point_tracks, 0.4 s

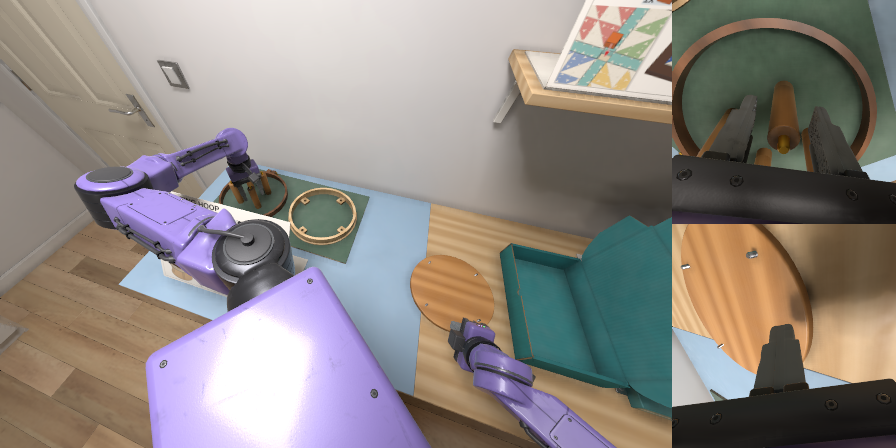R 316 269 583, 18 4 98, -24 97 0, 0. L -307 -113 828, 1 60 80, -86 42 -30, 52. Base. Head 58 54. Camera 1533, 0 -59 -80
0: (477.3, 350.1, 0.465)
1: (457.5, 322.6, 0.583)
2: (455.7, 330.0, 0.583)
10: (240.7, 166.3, 0.731)
11: (242.4, 196.0, 0.817)
12: (261.1, 188.8, 0.838)
base: (0.000, 0.000, 0.000)
head: (1.018, 0.935)

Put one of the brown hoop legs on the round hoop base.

0: (477.3, 350.1, 0.465)
1: (457.6, 322.6, 0.583)
2: (455.7, 330.1, 0.583)
10: (240.9, 167.4, 0.734)
11: (248.0, 194.6, 0.826)
12: (256.2, 191.4, 0.835)
head: (1.017, 0.935)
